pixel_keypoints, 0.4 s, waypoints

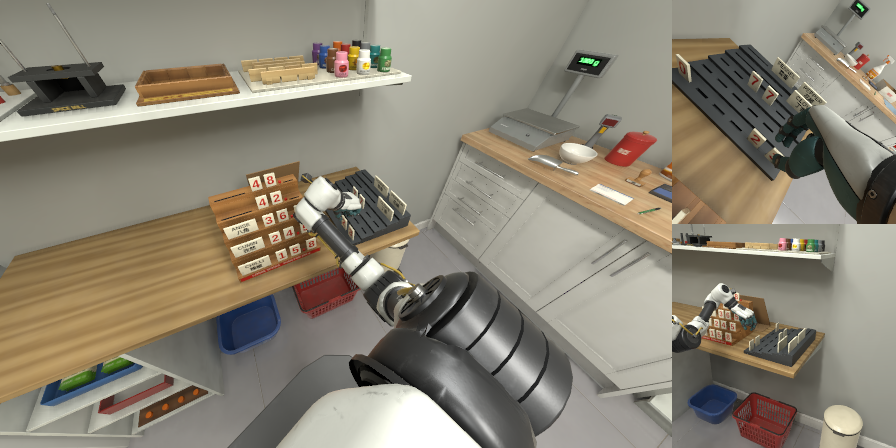R 28 -31 803, -2 59 81, 74 -53 41, 17, tips 15 31 124, 24 63 126, 7 63 125, -10 40 66, -22 39 59. Base. Head -45 46. Camera 686, 0 -70 -72

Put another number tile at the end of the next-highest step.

R518464532512499534519495523t500500500i500500500m500500500r500500500l501500500 B500500500 E501500
